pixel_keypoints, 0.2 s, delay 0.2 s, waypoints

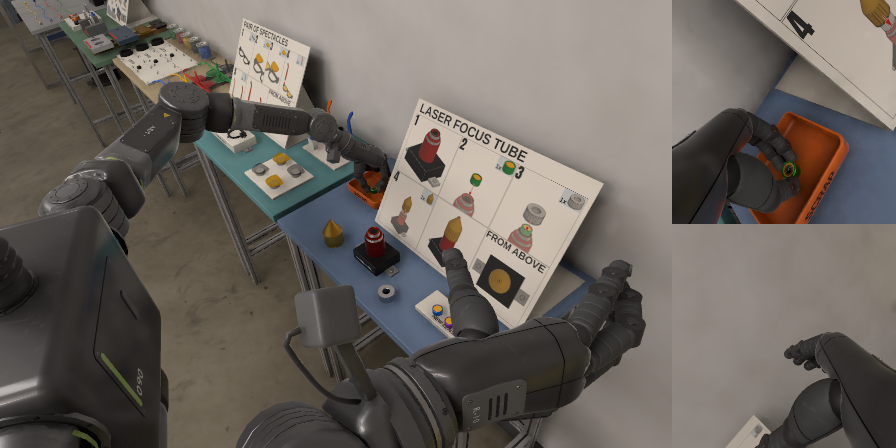R 149 35 358, 38 -52 76, 92 9 -39, 96, tips 15 -12 123, 21 106 124, 4 106 125, -13 107 122, -28 104 102. L 95 -94 1198, 15 74 66, -98 18 2, 12, tips 15 -33 124, 23 -61 126, 6 -60 125, -10 -43 56, -22 -42 51. Base. Camera 756, -14 -74 -66

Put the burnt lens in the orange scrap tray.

R681753502617552502780582501t500500500 L531384501528446501544442500t500505500i500496500m500496500r500500500l501501501 B500500500
